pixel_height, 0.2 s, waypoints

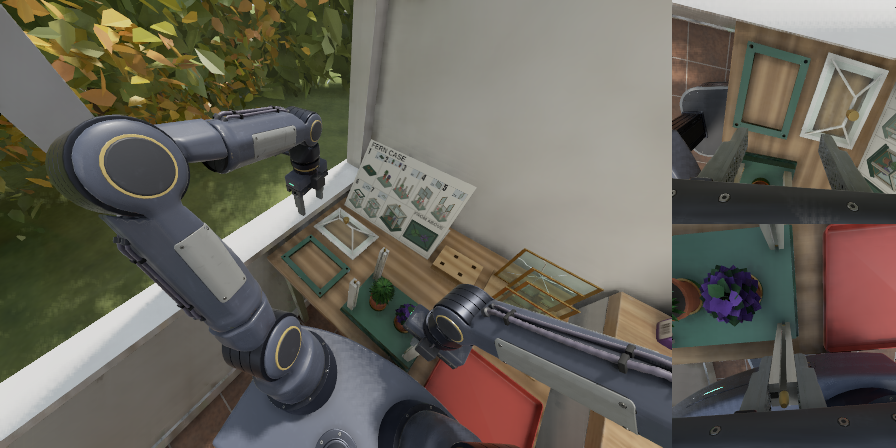R 194 570 110, 0 100 0, 73 0 -68, 19. L -72 455 454, 0 100 0, 58 0 81, 68. Base. Camera 740, 0 77 64, 100 0 0

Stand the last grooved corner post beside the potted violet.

R420345169500500500519 L310201285 B500500500
